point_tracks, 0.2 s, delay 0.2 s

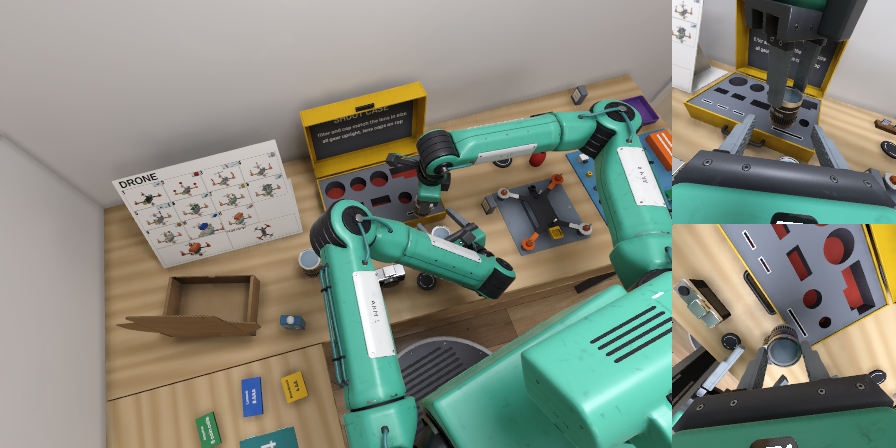R 222 -62 1015, 7 41 91, 15 -91 39, 46. L 252 -8 1016, -43 -60 68, 87 -47 13, 77. Base. Camera 1097, -8 -40 -91
0: (430.0, 173.7, 0.906)
1: (422.5, 210.1, 1.002)
2: (424.2, 186.9, 1.028)
10: (465.6, 250.6, 0.935)
11: (451.0, 210.8, 1.023)
12: (418.6, 228.9, 1.010)
base: (0.000, 0.000, 0.000)

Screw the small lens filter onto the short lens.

0: (430.1, 173.6, 0.905)
1: (422.7, 208.3, 1.004)
2: (424.1, 188.6, 1.026)
10: (453.6, 238.3, 0.964)
11: (440.2, 200.8, 1.052)
12: (408.6, 218.1, 1.038)
